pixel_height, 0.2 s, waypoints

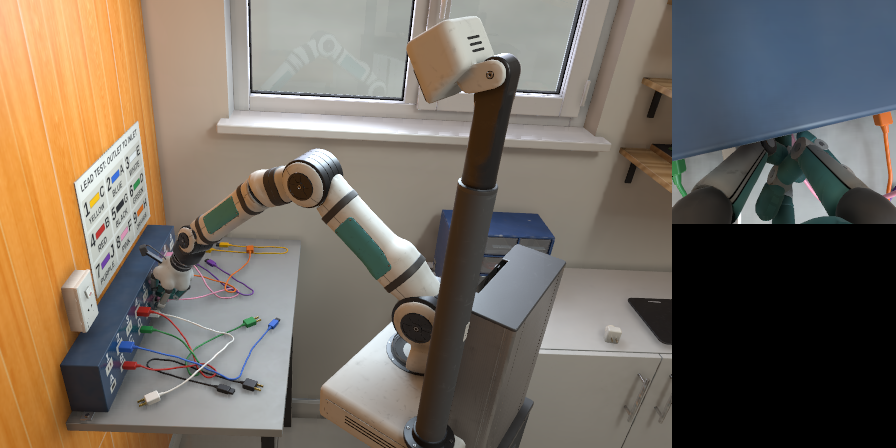R -433 900 1188, -49 86 16, 81 38 46, 21, tips 0 24 108, -22 9 81, 15 19 147, 4 -8 128, -24 -7 147. Base. Camera 944, 3 48 88, 100 -5 0

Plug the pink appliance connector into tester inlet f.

R160296042499496500507t500505491i503498512m500500500r504496494l499500499 B500500500
